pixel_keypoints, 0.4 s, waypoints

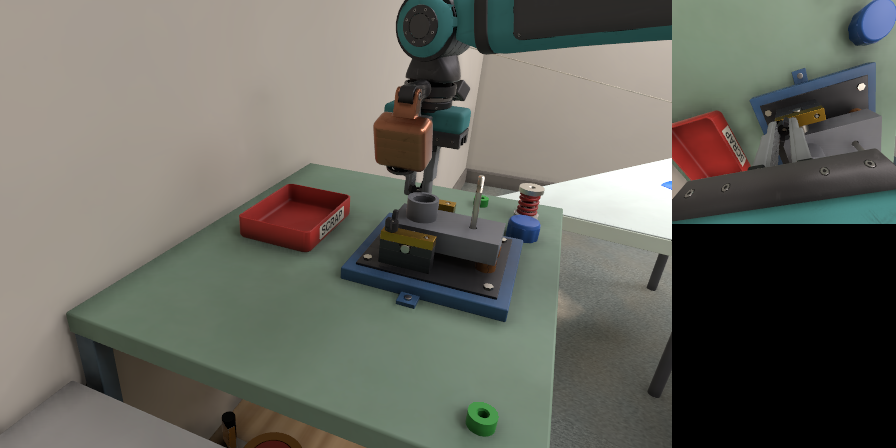R 122 -54 722, -4 90 43, 89 23 -40, 15. Camera 1190, 4 -90 -43

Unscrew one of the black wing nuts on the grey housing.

R590322500573446481587441519
